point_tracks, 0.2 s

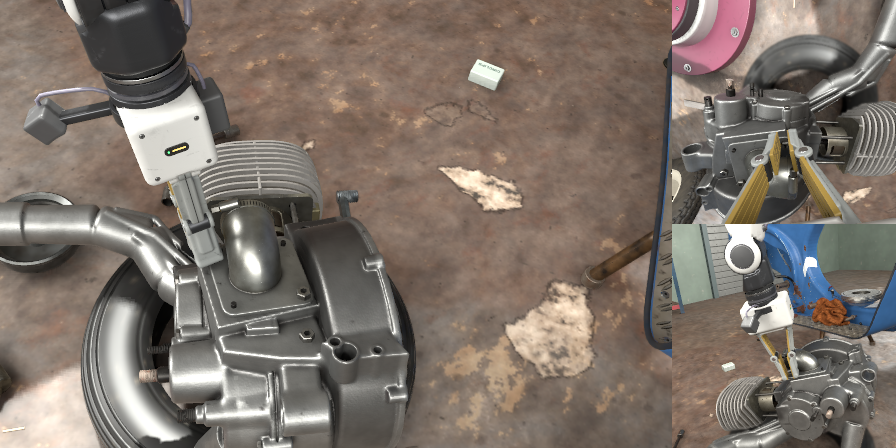R -128 17 664, 9 70 71, -42 -62 66, 13. Camera 871, 10 -60 -79
0: (169.1, 142.9, 0.579)
1: (206.7, 251.2, 0.653)
2: (196.9, 229.6, 0.675)

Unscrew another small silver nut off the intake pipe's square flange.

0: (167.9, 139.1, 0.582)
1: (205.6, 255.0, 0.648)
2: (197.4, 222.5, 0.682)
